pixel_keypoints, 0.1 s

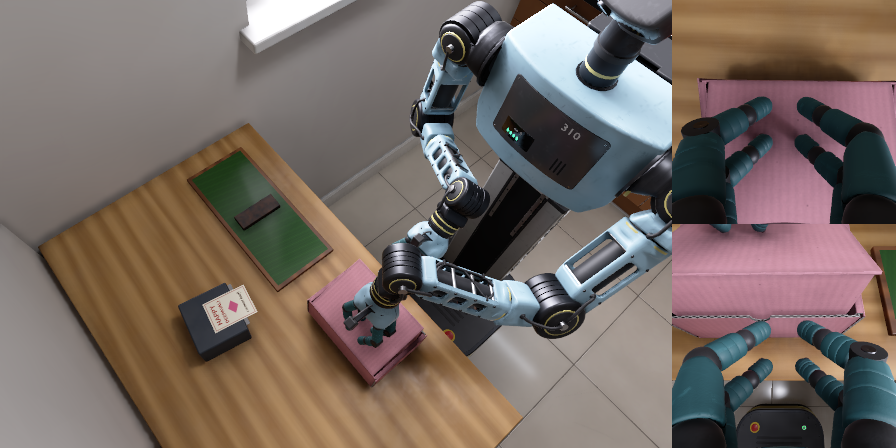R 137 108 1055, -56 72 41, -65 -69 33, 20, tips 18 -18 131, 19 19 131, -19 18 131, -19 -18 131. L 54 207 972, -25 60 76, -65 -69 33, 19, tips 18 18 132, 19 -17 131, -19 -18 131, -19 18 131. Base. Camera 1079, 4 -46 -89

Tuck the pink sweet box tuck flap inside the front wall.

R597514500567580501556563499t500500500i500499500m500500500r500500500 L545609502518640503533666501t500500500i500500500m500499500r500501500 B500500500
